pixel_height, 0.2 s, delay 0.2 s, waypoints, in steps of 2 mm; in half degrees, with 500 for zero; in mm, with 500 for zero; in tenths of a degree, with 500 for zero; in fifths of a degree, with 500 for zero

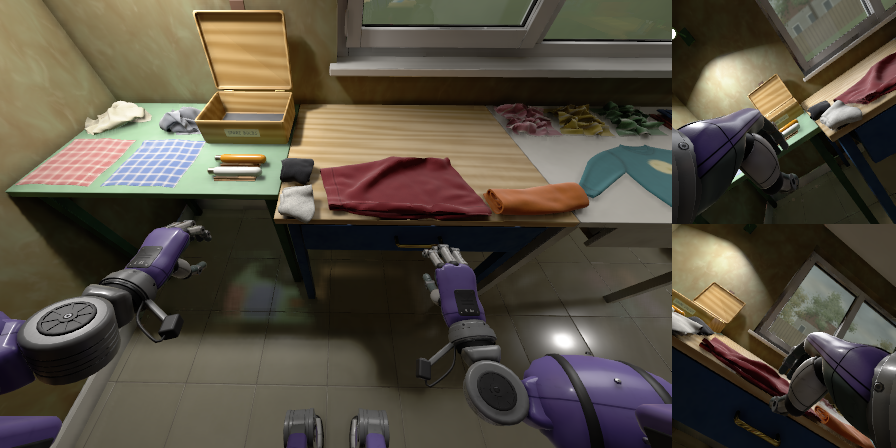R 197 434 217, 0 67 74, 0 -74 67, 36, tips 15 21 125, 21 73 125, 4 72 125, -13 73 122. L -275 400 234, 0 88 47, 0 47 -88, 40, tips 15 -20 124, 21 -75 125, 4 -74 125, -13 -75 121. Base. Head 0 53. Camera 1296, 0 80 61, 100 0 0

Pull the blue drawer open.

R429265428500500500499t500500500i500500500r500500500 L201251448500500500499t500500500i500500500 B499501500 E500497
